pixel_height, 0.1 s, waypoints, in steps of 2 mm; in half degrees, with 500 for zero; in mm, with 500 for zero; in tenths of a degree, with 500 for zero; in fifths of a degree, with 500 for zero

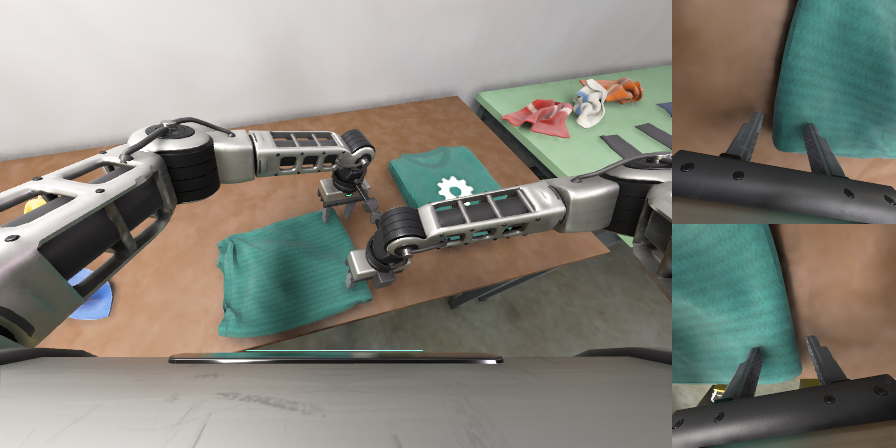R 62 501 162, -19 98 -5, 94 19 26, 55. L 1 498 339, -18 98 -7, -91 -19 -36, 51. Base. Head 0 58. Camera 1338, 0 85 53, 100 0 0

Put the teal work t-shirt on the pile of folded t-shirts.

R362280417500501499500 L335215418500500500500 B500500500 E500500
